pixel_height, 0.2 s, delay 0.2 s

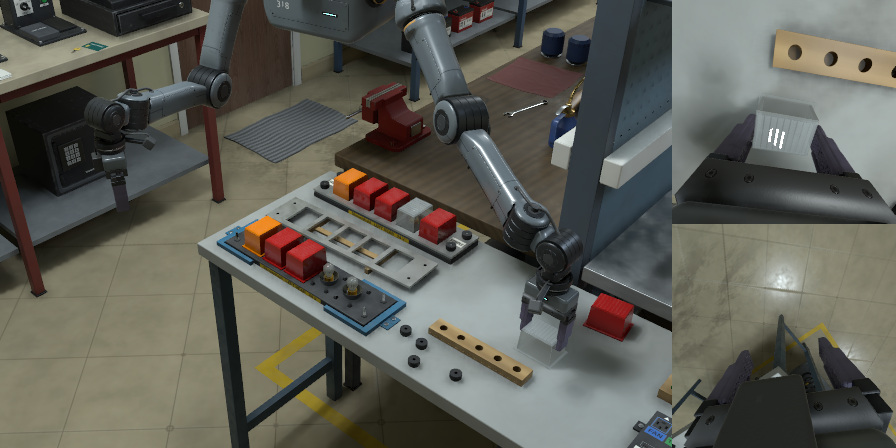R -521 1007 1611, 0 100 0, -33 0 95, 94. L 409 1104 1223, 0 100 1, -71 -1 70, 74. Base. Camera 1154, -1 56 83, 100 1 0

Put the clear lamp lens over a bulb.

L537321073500505500498 B500500500
